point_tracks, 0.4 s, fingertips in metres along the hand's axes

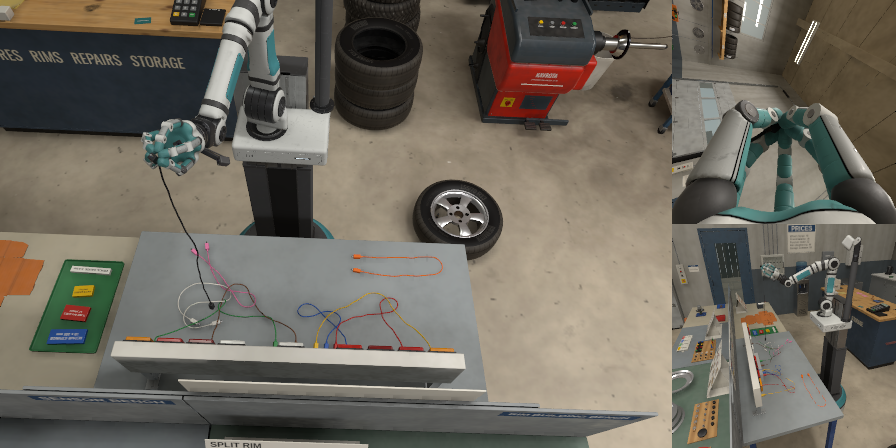R -355 -140 893, -15 37 -92, -47 -84 -27, 6, tips 0 -16 145, 7 -6 140, 6 5 140, -4 8 141, -15 3 143. Base. Camera 2393, 4 -54 -84
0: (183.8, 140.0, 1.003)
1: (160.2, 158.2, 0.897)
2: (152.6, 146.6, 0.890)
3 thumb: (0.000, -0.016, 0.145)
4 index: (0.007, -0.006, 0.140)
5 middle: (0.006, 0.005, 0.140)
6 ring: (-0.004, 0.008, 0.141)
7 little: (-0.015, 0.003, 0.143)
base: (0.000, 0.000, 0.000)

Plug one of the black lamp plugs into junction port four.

0: (183.5, 139.5, 1.004)
1: (159.1, 156.3, 0.896)
2: (153.4, 147.4, 0.891)
3 thumb: (0.000, 0.001, 0.135)
4 index: (-0.005, 0.002, 0.131)
5 middle: (-0.003, -0.004, 0.132)
6 ring: (0.004, -0.005, 0.132)
7 little: (0.007, 0.001, 0.130)
base: (0.000, -0.001, 0.000)
